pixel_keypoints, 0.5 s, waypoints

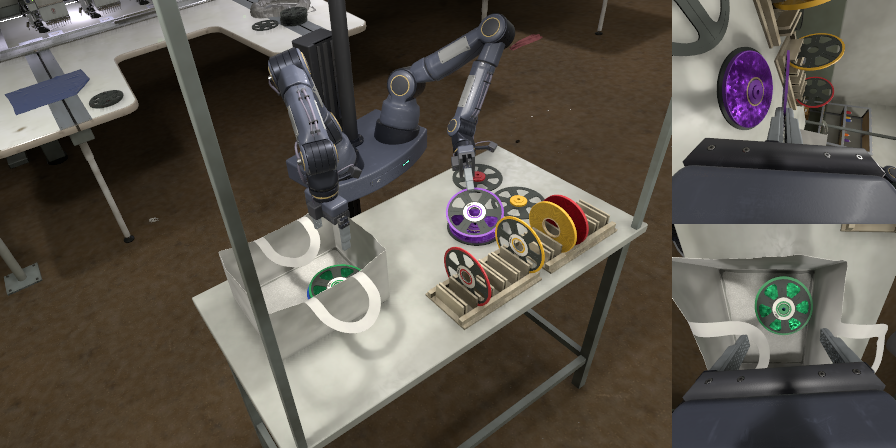R -11 24 1304, 12 76 63, 62 45 -65, 103. L 405 -108 1595, 1 88 -47, -22 -46 -86, 2. Base. Camera 1051, -11 -76 -63

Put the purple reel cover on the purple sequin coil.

R488455500 L630399508635444509634448504 B500500500
